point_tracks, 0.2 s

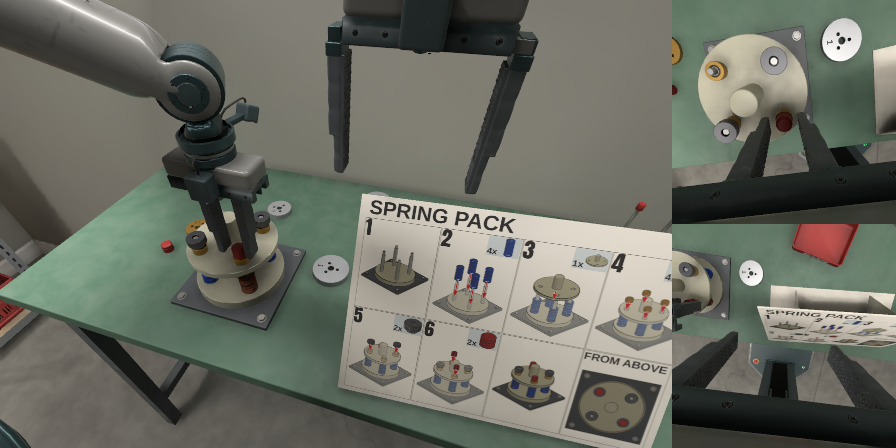R 73 -60 343, 0 75 66, 96 19 -22, 128. L -163 36 530, 0 75 66, 96 20 -22, 39. Base. Head 17 41. Camera 521, 0 -75 -66
0: (423.8, 40.5, 0.264)
1: (337.1, 156.7, 0.359)
2: (476.3, 178.2, 0.327)
10: (219.4, 184.4, 0.450)
11: (252.5, 248.5, 0.523)
12: (220.7, 241.0, 0.536)
base: (0.000, 0.000, 0.000)
head: (0.298, 0.721)

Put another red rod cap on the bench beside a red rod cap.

0: (424.5, 40.4, 0.263)
1: (337.4, 156.7, 0.359)
2: (476.9, 178.4, 0.326)
10: (219.9, 187.8, 0.454)
11: (253.0, 251.0, 0.527)
12: (221.4, 243.5, 0.539)
